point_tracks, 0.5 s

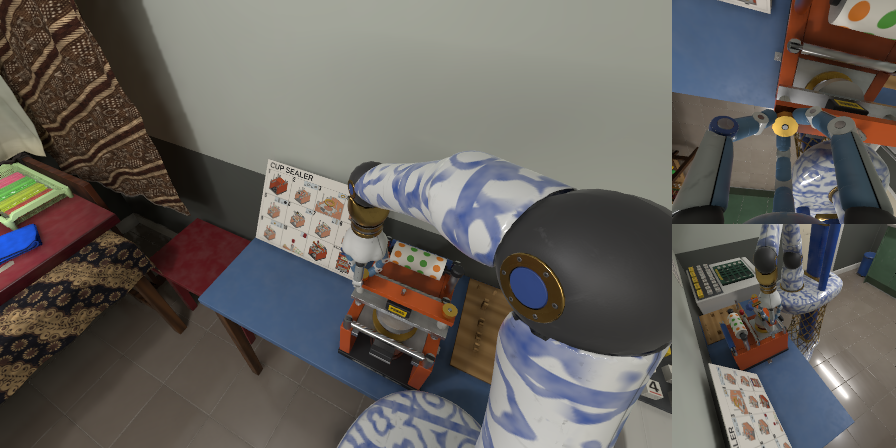R 58 110 658, 0 69 72, 69 52 -50, 22, tips 0 -18 146, 17 10 147, -17 9 147. Base. Camera 1604, 0 -69 -72
0: (364.6, 236.7, 0.572)
1: (354.0, 266.3, 0.669)
2: (367.9, 277.8, 0.648)
3: (0.000, -0.018, 0.146)
4: (0.017, 0.010, 0.147)
5: (-0.017, 0.009, 0.147)
base: (0.000, 0.000, 0.000)

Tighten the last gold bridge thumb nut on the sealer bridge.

0: (365.6, 234.7, 0.569)
1: (349.7, 267.6, 0.661)
2: (373.9, 273.1, 0.651)
3: (0.000, -0.026, 0.146)
4: (0.024, 0.014, 0.146)
5: (-0.024, 0.014, 0.146)
